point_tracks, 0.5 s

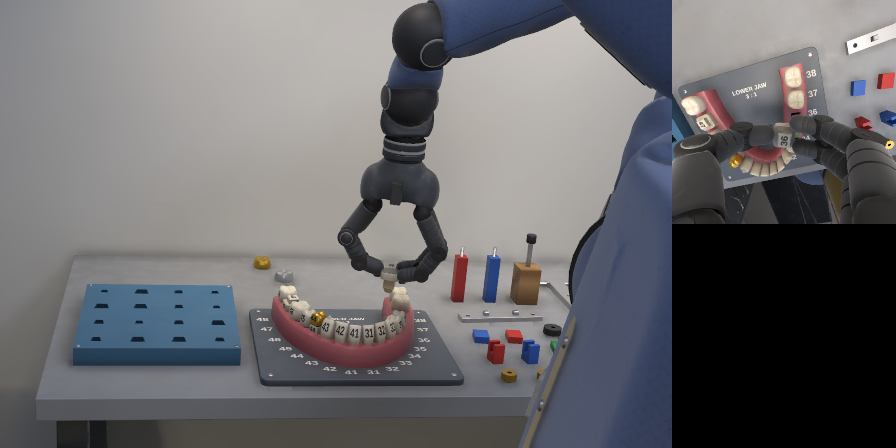R 79 75 1519, -8 95 31, 98 14 -15, 18, tips 0 -23 158, 15 15 160, -15 21 160. Base. Camera 1420, 7 -95 -30
0: (397.9, 196.0, 1.483)
1: (376.5, 272.9, 1.522)
2: (402.4, 276.7, 1.517)
3: (0.000, -0.023, 0.158)
4: (0.015, 0.015, 0.160)
5: (-0.015, 0.021, 0.160)
base: (0.000, 0.000, 0.000)

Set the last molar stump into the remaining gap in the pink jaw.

0: (408.9, 219.2, 1.489)
1: (393.0, 296.3, 1.527)
2: (408.8, 298.2, 1.525)
3: (0.000, -0.021, 0.157)
4: (0.015, 0.012, 0.158)
5: (-0.015, 0.019, 0.159)
base: (0.000, 0.000, 0.001)
